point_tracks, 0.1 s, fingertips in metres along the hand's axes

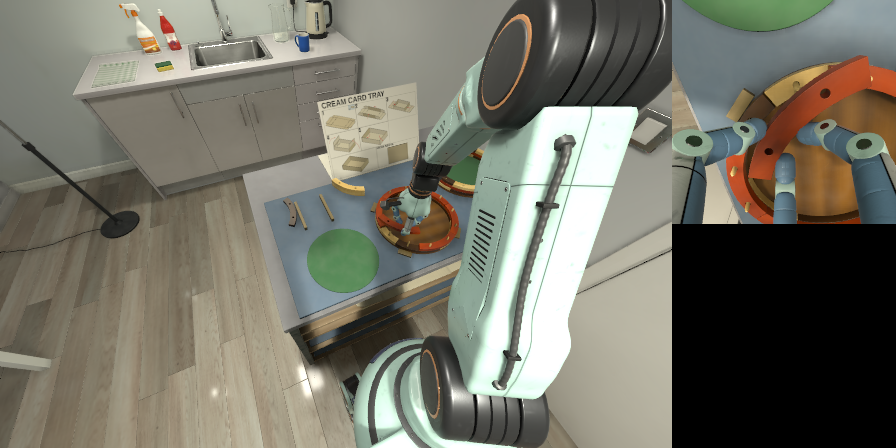R 216 4 752, -2 60 80, 29 -76 58, 28, tips 0 -25 147, 17 11 146, -17 11 146. Base. Head -22 53. Camera 696, 0 -60 -80
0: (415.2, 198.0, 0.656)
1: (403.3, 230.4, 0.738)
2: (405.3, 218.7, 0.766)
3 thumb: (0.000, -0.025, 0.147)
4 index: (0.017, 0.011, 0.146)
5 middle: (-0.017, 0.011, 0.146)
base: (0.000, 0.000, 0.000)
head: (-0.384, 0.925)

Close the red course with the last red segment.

0: (423.5, 202.1, 0.652)
1: (410.4, 232.2, 0.739)
2: (413.3, 224.5, 0.757)
3 thumb: (0.000, -0.021, 0.145)
4 index: (0.016, 0.009, 0.145)
5 middle: (-0.016, 0.010, 0.145)
